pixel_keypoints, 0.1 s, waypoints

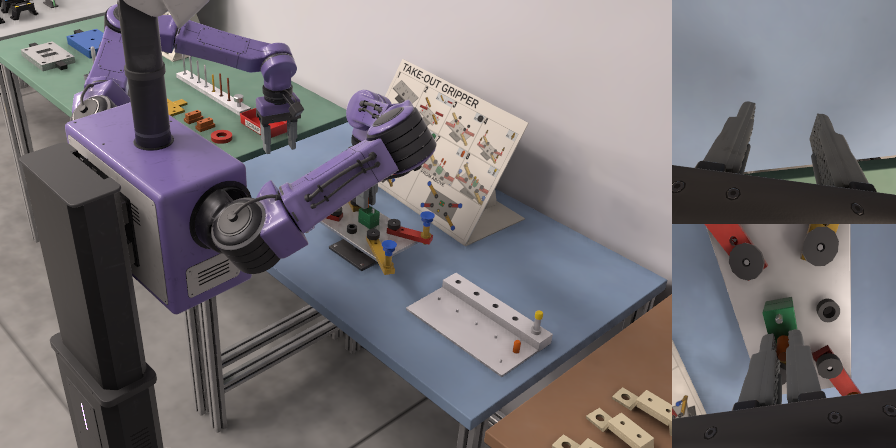R 64 -52 1802, -1 83 56, -76 36 -54, 12. L -135 -189 2004, -1 83 56, -93 20 -30, 52. Base. Camera 1938, 1 -83 -56

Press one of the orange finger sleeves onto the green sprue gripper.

R531393502532463500524468504 L441313500429385500457377500 B500500500
